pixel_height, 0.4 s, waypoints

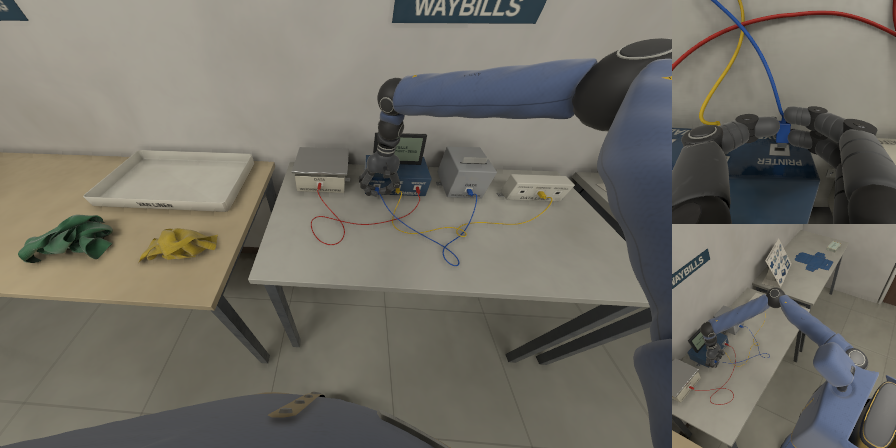R 157 593 711, -4 100 1, -100 -4 4, 7, tips 0 -17 158, 15 9 160, -15 16 160. Base. Camera 637, 0 73 68, 100 0 0

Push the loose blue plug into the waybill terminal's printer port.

R376191045497501501493t500516490i500486492m500485492 B500500500
